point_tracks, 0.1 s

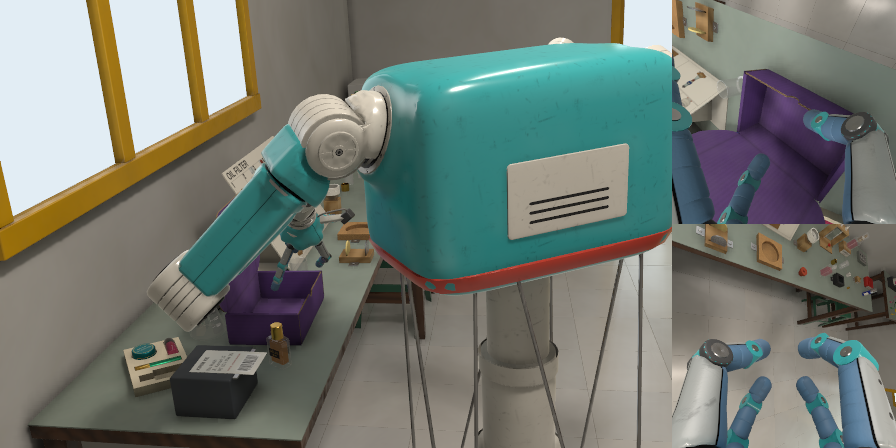R 377 -237 1693, -34 45 83, 76 -39 52, 36, tips 0 -24 123, 25 0 123, 0 25 123, -25 0 123. L -59 61 1475, 5 58 81, 81 45 -38, 44, tips 0 31 123, 96 0 108, 0 -27 123, -96 0 108. Base. Camera 685, -8 -95 -31
0: (530.8, 86.4, 1.594)
1: (493.4, 122.3, 1.678)
2: (509.3, 114.6, 1.707)
3: (0.000, -0.024, 0.123)
4: (0.025, 0.000, 0.123)
5: (0.000, 0.025, 0.123)
6: (-0.025, 0.000, 0.123)
10: (299.6, 218.4, 1.378)
11: (318.3, 261.5, 1.463)
12: (292.4, 246.2, 1.488)
13: (0.000, 0.031, 0.123)
14: (0.096, 0.000, 0.108)
15: (0.000, -0.027, 0.123)
16: (-0.096, 0.000, 0.108)
base: (0.000, 0.000, 0.000)

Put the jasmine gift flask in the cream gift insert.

0: (530.8, 86.5, 1.594)
1: (493.5, 122.4, 1.678)
2: (509.3, 114.6, 1.707)
10: (289.0, 230.2, 1.356)
11: (305.1, 281.2, 1.427)
12: (280.7, 266.1, 1.455)
13: (0.000, 0.028, 0.123)
14: (0.096, 0.000, 0.109)
15: (0.000, -0.028, 0.123)
16: (-0.096, 0.000, 0.109)
